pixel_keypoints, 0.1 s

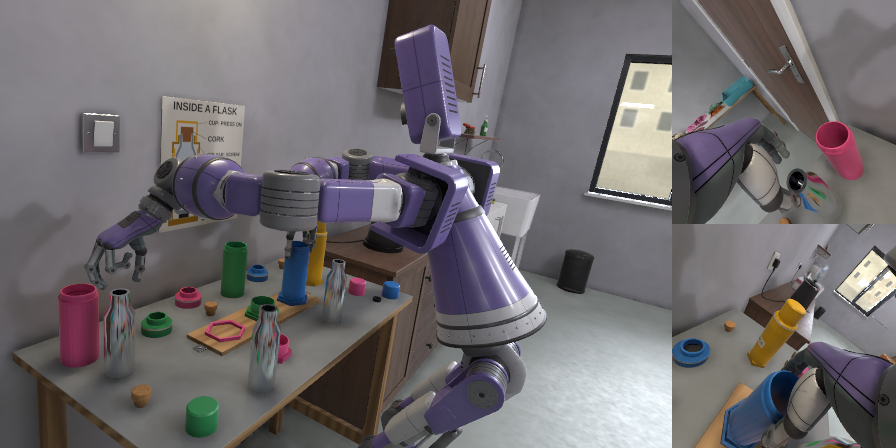R -111 79 1279, -11 96 25, 53 -15 83, 79, tips 15 -1 124, 24 93 125, 6 94 126, -10 40 65. L -423 105 840, -13 96 24, 71 -8 70, 48, tips 15 -15 125, 24 -78 126, 7 -78 125, -10 -41 66. Base. Camera 571, 13 -96 -24

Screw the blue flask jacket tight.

R466480500458547495465531505t500500500i500500500m500500500r500500500 L284490500304574503263583498t500500500i500501500m500501500r500500500 B500500500
